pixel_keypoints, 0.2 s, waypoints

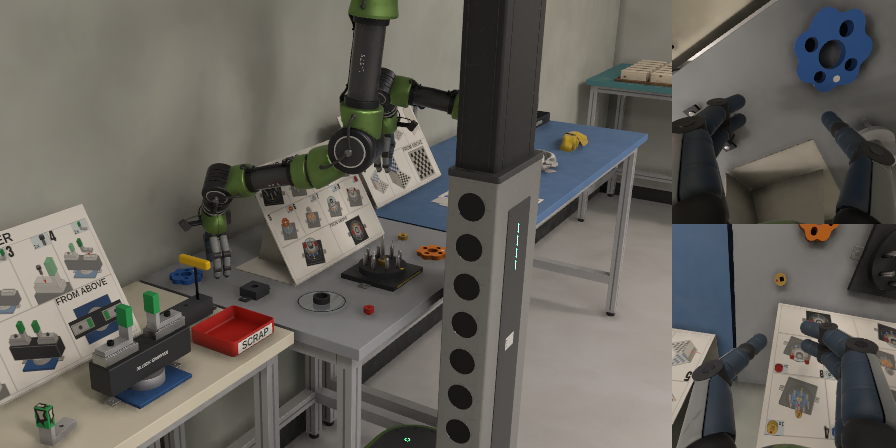R 135 -162 2311, 0 94 34, -32 32 -89, 36, tips 0 -27 146, 12 26 146, -12 26 146. L -293 97 2079, -1 94 35, -40 -32 86, 84, tips 0 51 146, 12 -50 147, -12 -50 146. Base. Camera 856, 0 -94 -35

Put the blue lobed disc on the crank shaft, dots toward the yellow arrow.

R549345500552404501546415498t500500499i500500500m500500500 L364473503359533502369555497t500500500i500500500m500500500 B501500500
